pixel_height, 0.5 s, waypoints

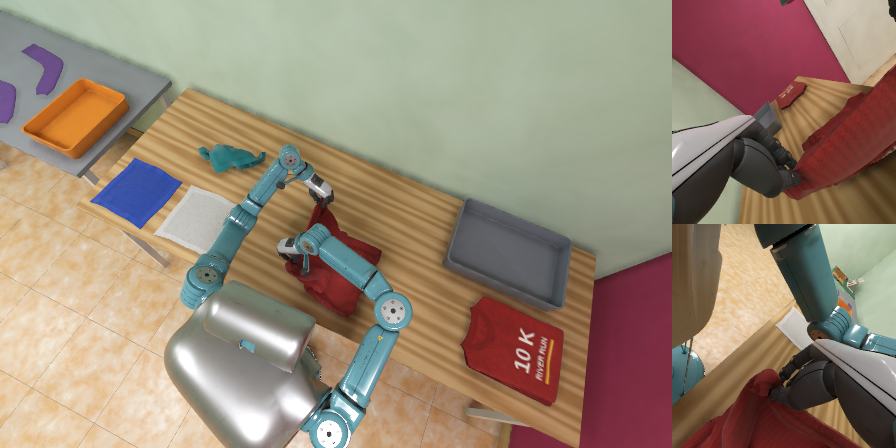R -57 1064 384, 15 99 -7, -89 17 41, 0, tips 16 42 124, 21 59 124, 2 52 126. L 40 1063 600, 16 98 -8, -89 18 41, 1, tips 16 -30 124, 21 -47 125, 3 -46 125. Base. Camera 1296, 7 90 44, 100 -8 0

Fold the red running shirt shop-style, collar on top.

R292258232500500500500t503527487i499487495m502489494 L323203233500500500499t503470488i497518490m502508494 B457635499
